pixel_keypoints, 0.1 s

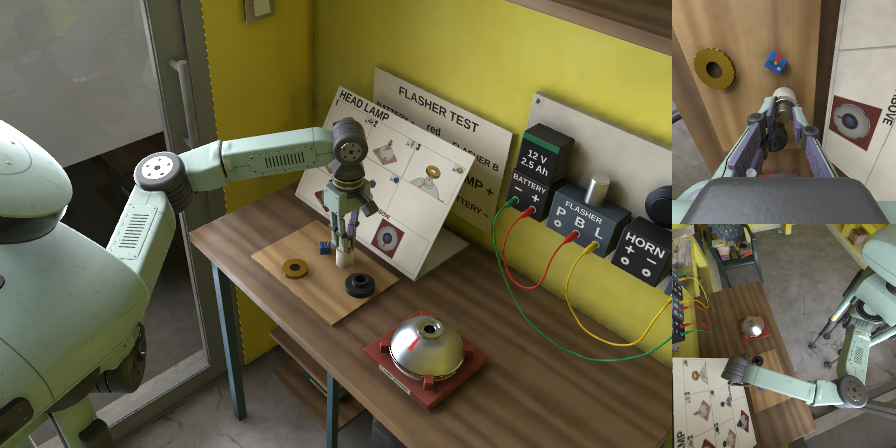R 21 31 1360, -2 77 63, 78 -38 49, 20. Base. Camera 965, 1 -77 -63

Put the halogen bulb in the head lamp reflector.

R510452498506521502513515495 B500500500
